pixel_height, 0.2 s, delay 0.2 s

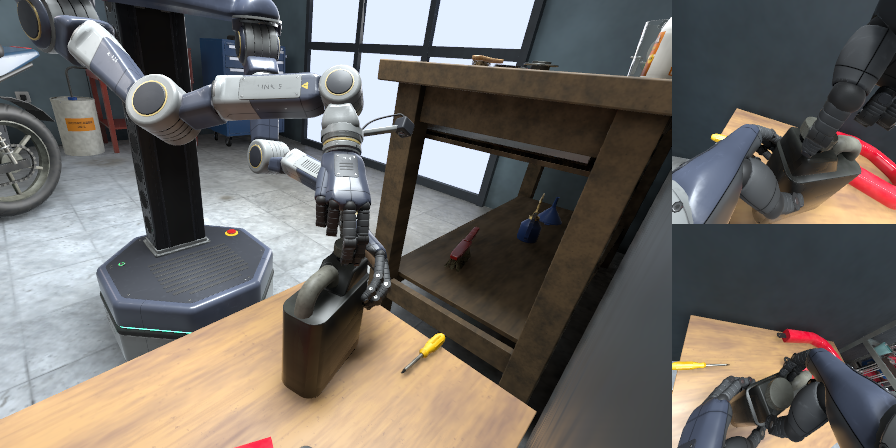R 40 250 449, 0 100 0, 10 0 -99, 58, tips 15 10 124, 23 83 125, 6 83 126, -10 41 60, -22 40 55. L 46 337 456, -45 49 -74, -85 0 52, 64, tips 15 -8 124, 22 -87 125, 5 -87 125, -11 -87 122, -28 -84 109. Camera 453, 4 43 90, 100 -8 0

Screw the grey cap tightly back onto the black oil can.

R347244203500472500501t500499500m500501500r500498504l501498503 L344290108501500500485t496456488i498526497m499512498r500507500l500499500
